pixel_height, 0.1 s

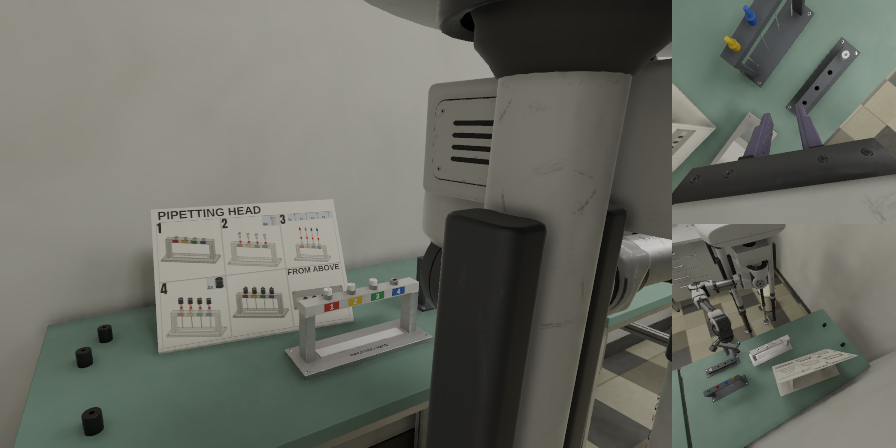R 268 280 844, 5 95 32, 98 1 -18, 33. Base. Camera 449, 0 24 97, 100 -1 0

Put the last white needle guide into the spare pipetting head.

R476261152500510499500
